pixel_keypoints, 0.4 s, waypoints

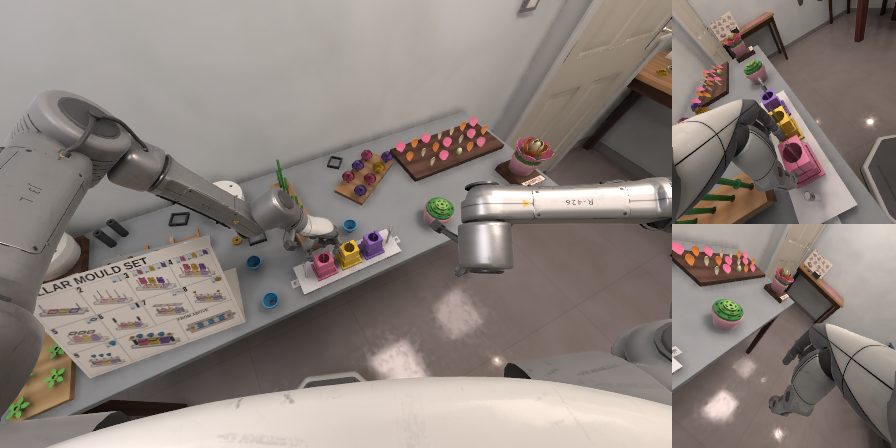R 314 91 646, 0 57 82, 81 -49 33, 36, tips 13 15 134, 16 86 136, 7 47 80, -11 43 71. L -35 88 783, -1 71 70, -91 29 -30, 35, tips 13 -15 134, 16 -86 136, 6 -47 80, -11 -43 71. Base. Head -6 55. Camera 784, 0 -57 -82

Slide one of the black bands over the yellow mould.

R655516500t500499500i500501500m500500500r500500500 L476477437470530445485521444t500500500i500499500m500500500r500500501 B500500500
